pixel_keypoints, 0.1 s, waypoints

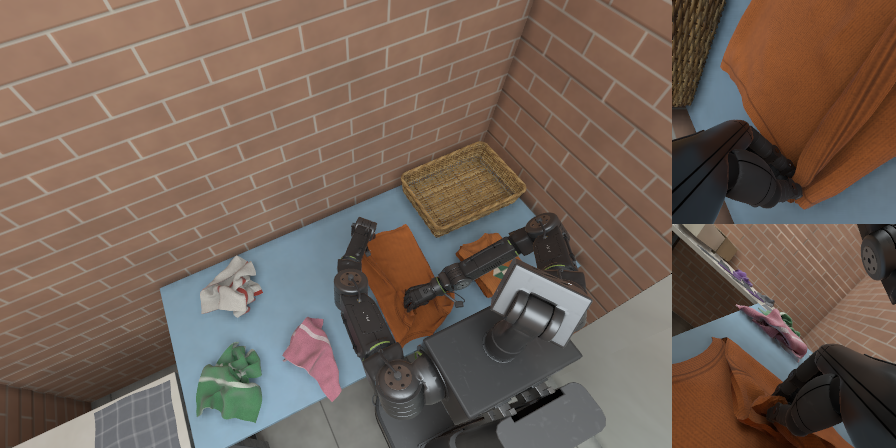R 253 291 1323, -34 61 72, -88 5 -47, 0, tips 13 32 105, 18 43 106, 3 41 107, -10 38 103, -23 40 92. L 88 70 1484, -50 36 78, -77 23 -60, 0, tips 13 -31 106, 19 -44 106, 5 -43 107, -11 -38 102, -24 -40 92. Base. Camera 1328, -7 -52 -85

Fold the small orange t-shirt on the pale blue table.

R583597472570622477565623478t505538476i498477487m502485491r500500500l500501500 L540509499520526500523524500t501475490i497514494m499509495r500500500l500500500 B501500500
